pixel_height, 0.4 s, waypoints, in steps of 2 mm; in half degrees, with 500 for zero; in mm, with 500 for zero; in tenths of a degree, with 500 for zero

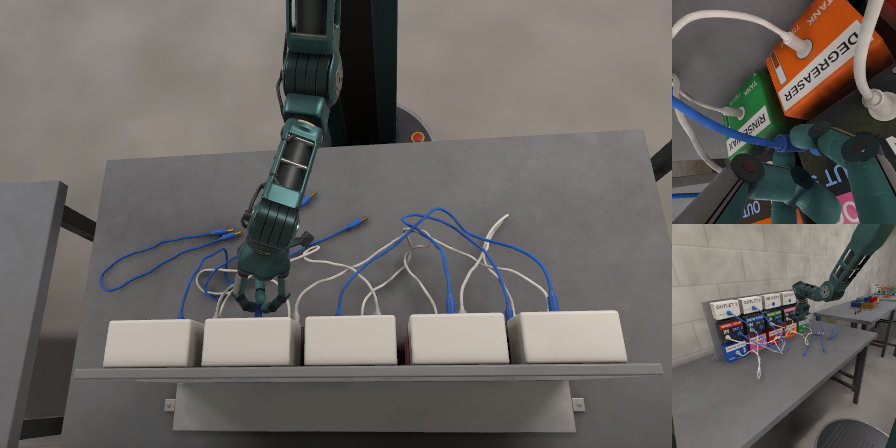R -244 871 151, -26 77 -59, 22 -54 -81, 20, tips 0 29 106, 13 7 152, -10 6 151. Base. Camera 1799, -11 94 32, 99 11 0

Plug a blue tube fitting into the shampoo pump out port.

R257307464502498500497t500500500i478487485m519488487 B500500500
